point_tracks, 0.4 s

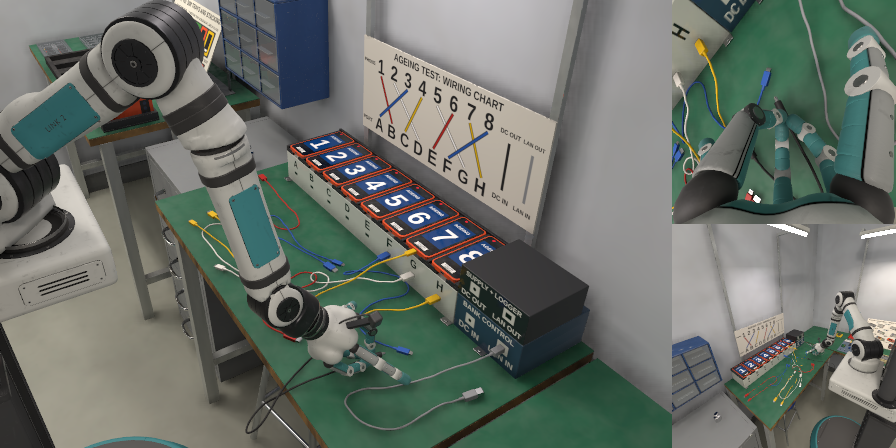R 55 237 1107, 59 47 65, -69 72 10, 3, tips 0 -7 144, 98 -32 141, 8 6 145, -8 7 146, -103 -33 138. Base. Camera 861, -1 -82 -57
0: (325.4, 329.4, 1.029)
1: (369.6, 348.8, 1.106)
2: (360.8, 357.5, 1.108)
3: (0.000, -0.007, 0.144)
4: (0.098, -0.032, 0.141)
5: (0.008, 0.006, 0.145)
6: (-0.008, 0.007, 0.146)
7: (-0.103, -0.033, 0.138)
base: (0.000, 0.000, 0.000)

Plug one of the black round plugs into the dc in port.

0: (326.4, 329.8, 1.027)
1: (370.2, 349.8, 1.104)
2: (362.6, 357.4, 1.106)
4: (0.097, -0.032, 0.141)
5: (0.004, 0.006, 0.144)
6: (-0.003, 0.005, 0.144)
7: (-0.105, -0.034, 0.136)
